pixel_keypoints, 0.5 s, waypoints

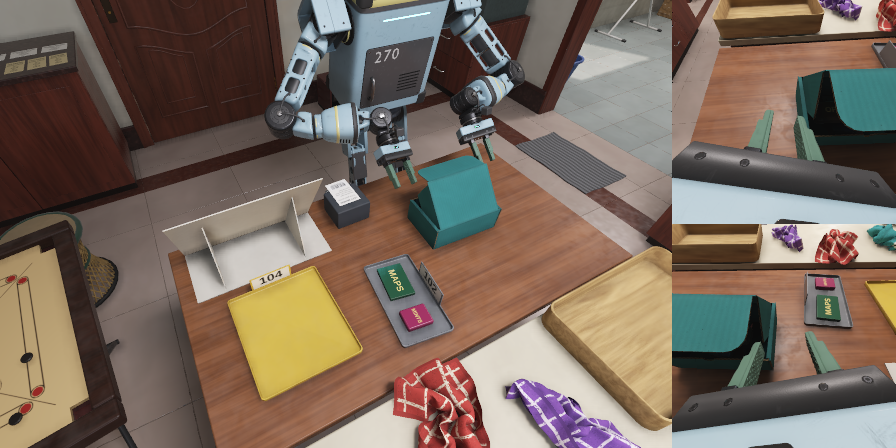R 213 -130 1153, 36 93 -11, -83 26 -49, 58. L 495 -215 1233, 31 95 -9, -95 31 -1, 30. Base. Camera 916, -2 -69 -73

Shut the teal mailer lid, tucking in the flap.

R561366425575419477566431456 L659349449653406490670403474 B500500500
